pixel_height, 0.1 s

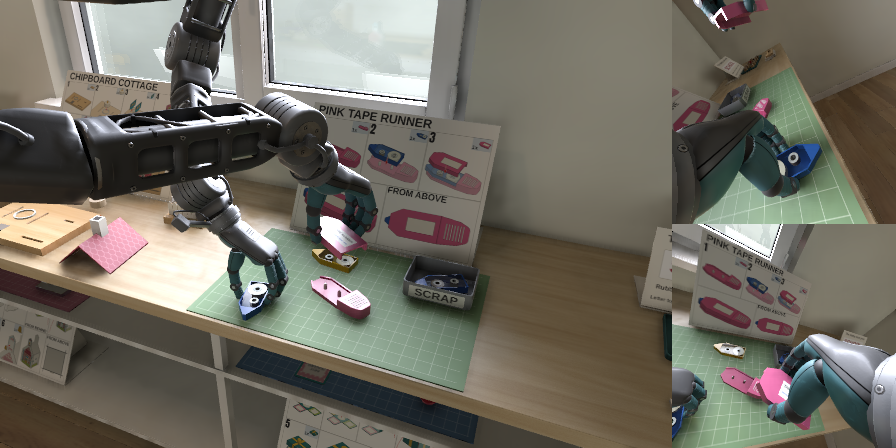R 5 389 686, -6 99 8, 76 -1 65, 45, tips 16 14 124, 21 74 125, 4 74 125, -12 73 121. L -138 574 763, -2 99 -10, -98 0 19, 40, tips 15 -18 125, 21 -72 126, 4 -73 125, -13 -72 122. Base. Camera 593, 1 48 88, 100 -2 0

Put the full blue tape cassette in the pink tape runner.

R333228204500500500485t499524495i500487497m500493498r500497500 L254293020500500500499t500499499i500501499m500502500r501499500 B500500500
